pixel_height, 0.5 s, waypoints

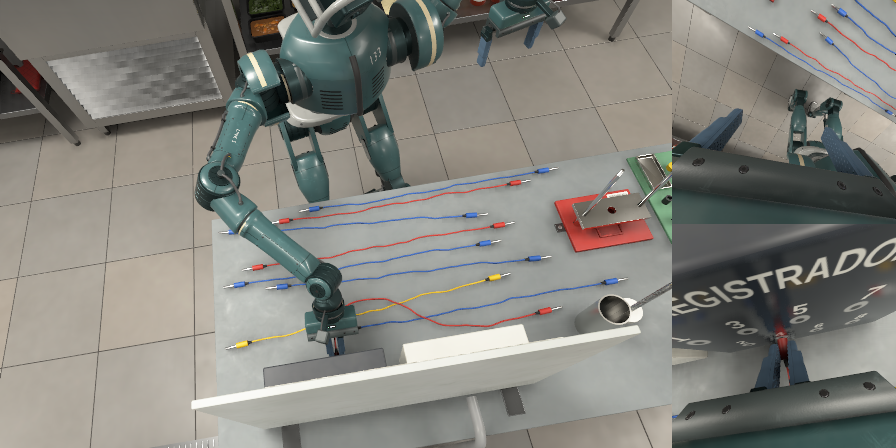R -75 1077 211, 7 82 -56, -99 -1 -14, 12. L 322 765 806, 0 100 0, -92 0 -40, 110. Base. Camera 1125, -6 89 45, 100 7 0

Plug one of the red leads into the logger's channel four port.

R336356049498500500488 L505050360500500500500 B500500500
